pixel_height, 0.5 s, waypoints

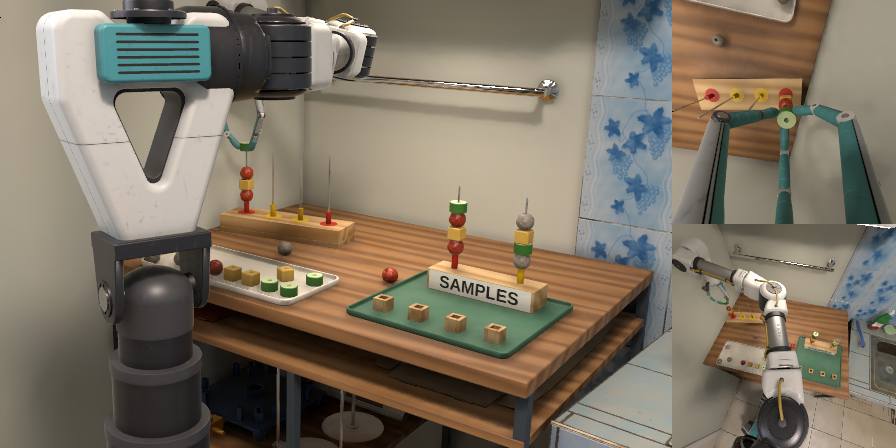R -193 301 1819, 0 100 0, -57 0 82, 25, tips 0 -16 199, 18 11 199, -17 11 199. Base. Camera 501, 1 26 97, 100 -2 0

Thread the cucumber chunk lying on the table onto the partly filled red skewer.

R247160162500500500486t500500500i499499500m501499499
